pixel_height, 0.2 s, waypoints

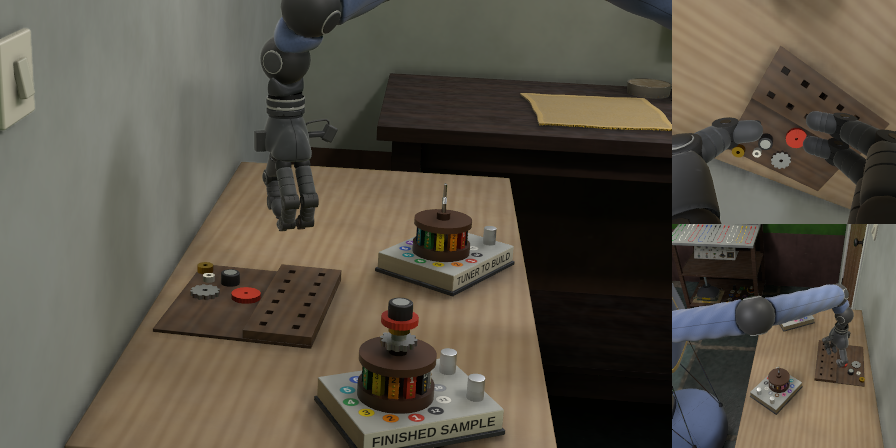R -58 602 1697, 3 100 -3, 33 -3 -94, 45, tips 0 -35 158, 15 33 160, -15 33 160. Base. Camera 718, 1 33 94, 100 -4 0

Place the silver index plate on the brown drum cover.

R249238093502492503501t500500500i500500500m500500500
